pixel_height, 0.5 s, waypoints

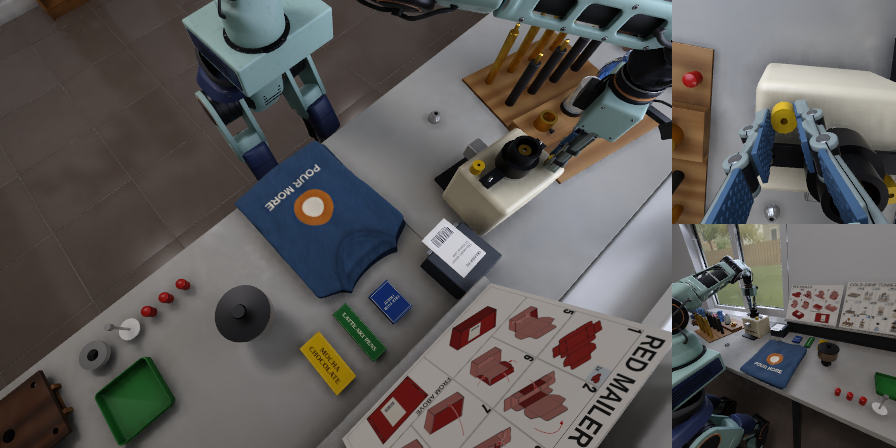R 419 573 357, 0 100 0, -57 0 -82, 22. Base. Camera 759, -4 93 36, 100 4 0

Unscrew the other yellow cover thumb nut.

R556158179500500500488 B500500500
